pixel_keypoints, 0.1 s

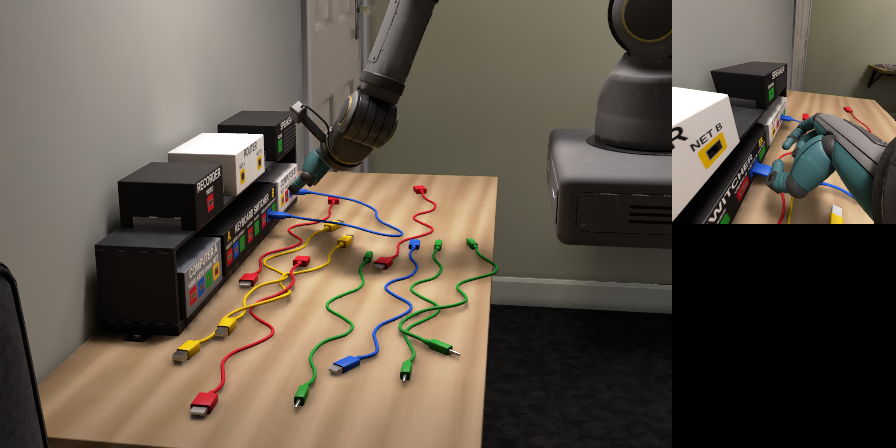R -61 -52 1378, -65 66 38, 26 -27 92, 10, tips 14 24 90, 15 55 91, 5 37 62. Base. Camera 1165, -1 -96 -28

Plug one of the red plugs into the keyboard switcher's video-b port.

R511363499454451498461443501t500501500i500500500m500500499 B499497500
